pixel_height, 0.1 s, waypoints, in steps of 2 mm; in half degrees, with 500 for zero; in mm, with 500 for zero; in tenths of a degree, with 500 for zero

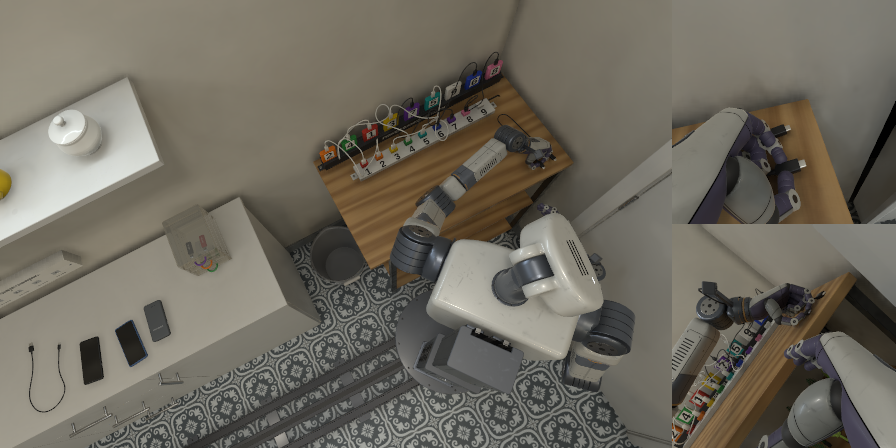R 484 1415 454, -92 -2 40, 40 -1 92, 96, tips 15 -12 123, 21 106 124, 4 106 125, -13 107 122, -28 104 102. L 529 1438 671, 25 90 -35, -81 0 -58, 1, tips 18 -34 106, 19 -57 108, 6 -44 68, -10 -40 61, -21 -39 55. Base. Camera 2256, -13 94 32, 99 13 0

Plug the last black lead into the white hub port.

R537221421501499499500 L539156428511502506499t500496498i501505497m500500497r500499497l500500499 B500500500
